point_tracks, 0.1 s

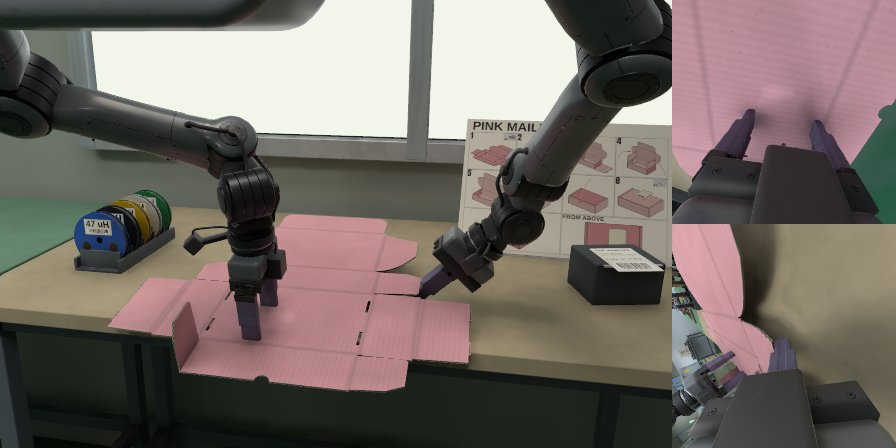R 144 116 1065, -67 61 43, 72 68 15, 0. L -119 143 985, 4 89 46, -20 46 -87, 80. Base. Camera 1285, 0 -96 -28
0: (473.3, 249.5, 1.014)
1: (415.5, 287.2, 1.064)
2: (423.7, 295.0, 1.067)
10: (251.8, 247.7, 0.929)
11: (249.3, 333.3, 0.941)
12: (268.7, 296.3, 1.028)
base: (0.000, 0.000, 0.000)

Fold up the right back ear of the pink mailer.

0: (469.7, 250.0, 1.014)
1: (411.9, 287.3, 1.064)
2: (420.0, 295.2, 1.067)
10: (252.6, 252.1, 0.939)
11: (247.7, 338.1, 0.942)
12: (267.6, 304.6, 1.031)
